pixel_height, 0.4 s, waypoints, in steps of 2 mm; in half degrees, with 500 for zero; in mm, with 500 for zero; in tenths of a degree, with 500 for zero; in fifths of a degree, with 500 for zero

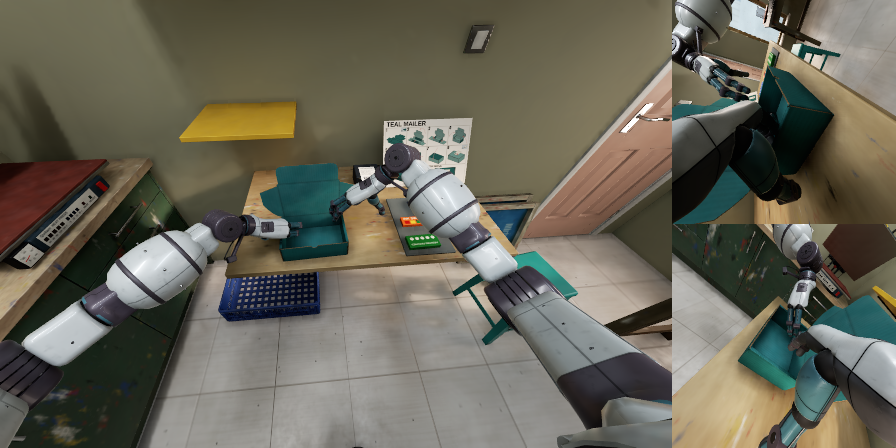R 79 568 575, 0 99 13, -99 1 -11, 119, tips 22 -29 142, 30 143 146, 5 144 147. L -203 640 559, -2 77 63, -100 5 -8, 80, tips 21 -8 153, 30 -108 155, 6 -108 155. Base. Head -4 47. Camera 1489, 0 73 68, 100 0 0

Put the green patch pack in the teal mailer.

R381236447501500502500t500502502i500500499m500500500 L275223453466496503501t500500500i500500500m500500500 B500500500
